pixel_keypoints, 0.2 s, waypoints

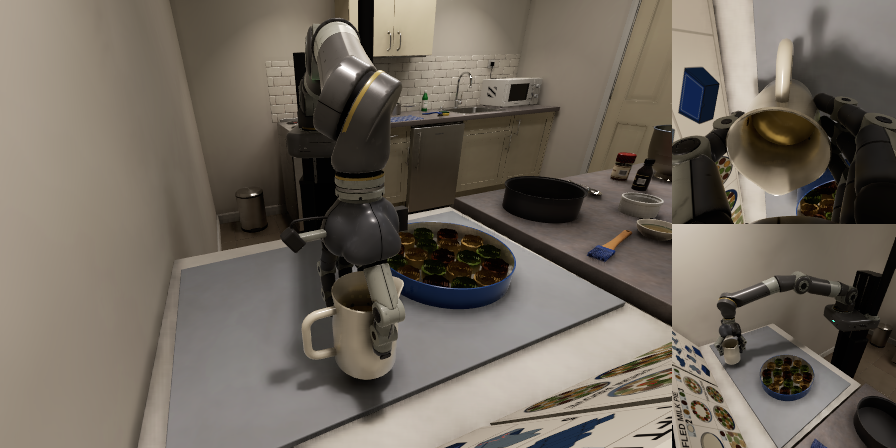R 39 129 450, 5 93 35, -34 -32 89, 85, tips 0 -56 176, 30 43 178, 0 52 178, -30 45 178. Base. Camera 435, -4 -90 -43

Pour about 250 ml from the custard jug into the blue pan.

R528494489550639512514591473t500531495i500485497m500480498r500484498 B500500500
